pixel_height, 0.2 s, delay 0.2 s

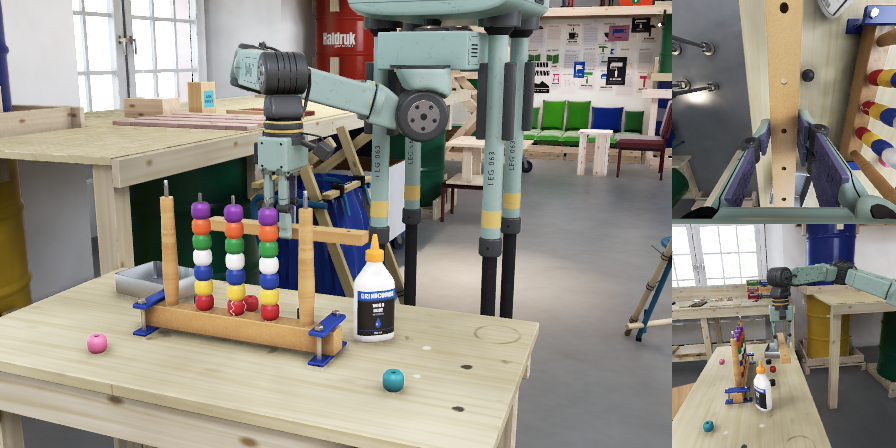R -86 271 1168, -1 100 0, -38 0 -92, 30. Camera 414, 0 23 97, 100 0 0

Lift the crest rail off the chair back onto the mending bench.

R290277043500500499470
